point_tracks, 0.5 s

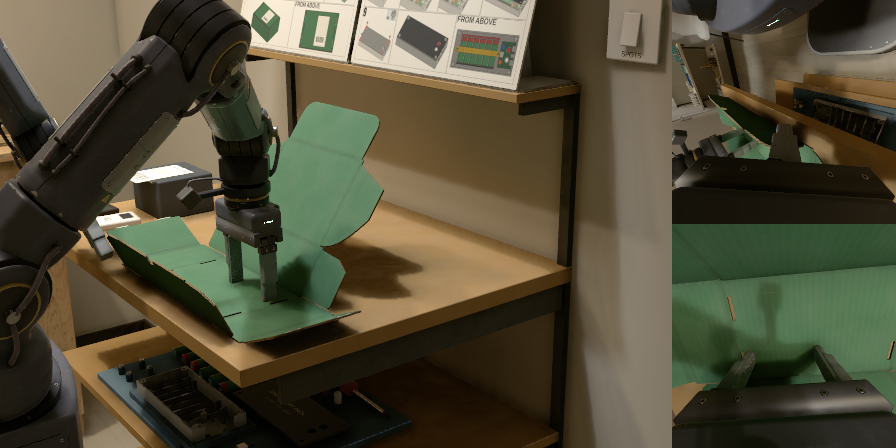R -122 86 1377, 3 95 30, -58 -23 78, 83. L -358 41 1462, 54 79 -31, -27 50 82, 0. Base. Camera 1287, -3 -95 -30
0: (246.0, 202.9, 1.340)
1: (269.6, 292.4, 1.336)
2: (233.4, 272.5, 1.417)
10: (67.9, 189.4, 1.499)
11: (102.6, 252.8, 1.471)
12: (103.4, 246.6, 1.454)
base: (0.000, 0.000, 0.000)

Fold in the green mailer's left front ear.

0: (246.1, 209.9, 1.343)
1: (269.5, 299.4, 1.339)
2: (233.1, 279.2, 1.420)
10: (111.6, 175.3, 1.520)
11: (138.3, 240.2, 1.484)
12: (140.9, 233.5, 1.469)
